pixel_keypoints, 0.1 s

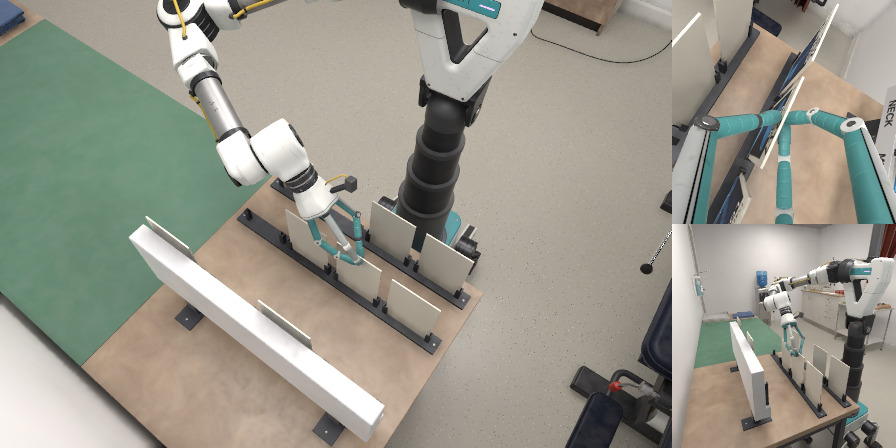R 42 71 1039, 49 72 49, -60 69 -41, 2, tips 0 -9 199, 5 3 199, -5 3 200. Base. Camera 1103, 0 -51 -86

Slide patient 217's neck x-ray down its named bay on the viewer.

R491487500522546499517554501t500512496i488493494m513492494 B500500500
